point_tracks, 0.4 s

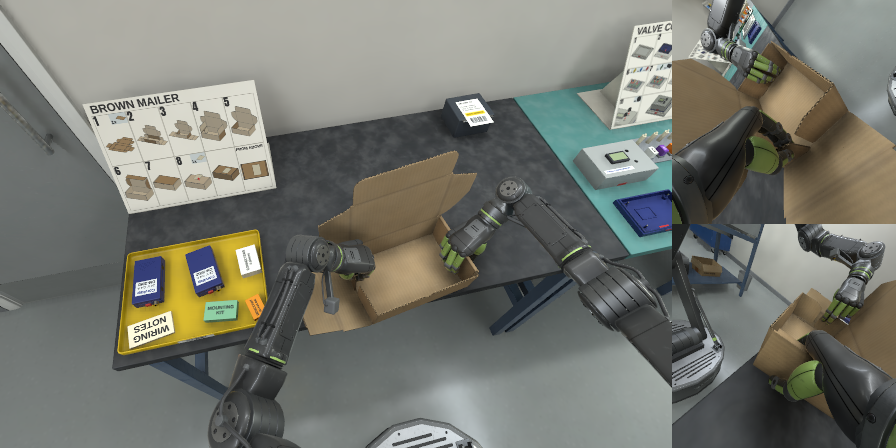R 305 110 915, -11 73 68, -86 28 -44, 10, tips 23 32 124, 21 57 123, 9 56 121, -11 53 117, -24 52 105. L 44 122 866, -4 40 92, -96 23 -15, 0, tips 16 -38 124, 24 -49 124, 7 -50 126, -10 -43 56, -22 -42 51. Base. Camera 848, -1 -54 -84
0: (474.2, 233.2, 0.833)
1: (460.8, 265.0, 0.921)
2: (452.4, 268.9, 0.908)
3: (0.023, 0.032, 0.124)
4: (0.021, 0.057, 0.123)
5: (0.009, 0.056, 0.121)
6: (-0.011, 0.053, 0.117)
7: (-0.024, 0.052, 0.105)
10: (358.8, 258.5, 0.756)
11: (349.6, 275.3, 0.864)
12: (357.7, 273.2, 0.867)
13: (0.016, -0.038, 0.124)
14: (0.024, -0.049, 0.124)
15: (0.007, -0.050, 0.126)
16: (-0.010, -0.043, 0.056)
17: (-0.022, -0.042, 0.051)
base: (0.000, 0.000, 0.000)

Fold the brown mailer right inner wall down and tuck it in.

0: (477.0, 233.0, 0.829)
1: (465.9, 267.1, 0.913)
2: (455.1, 270.5, 0.900)
3: (0.022, 0.028, 0.125)
4: (0.020, 0.058, 0.124)
5: (0.009, 0.058, 0.121)
6: (-0.011, 0.058, 0.118)
7: (-0.024, 0.058, 0.106)
10: (358.9, 259.0, 0.757)
11: (349.6, 275.7, 0.865)
12: (357.6, 273.6, 0.868)
13: (0.021, -0.076, 0.103)
14: (0.016, -0.027, 0.110)
15: (0.004, -0.033, 0.115)
17: (-0.021, -0.041, 0.051)
base: (0.000, 0.000, -0.001)
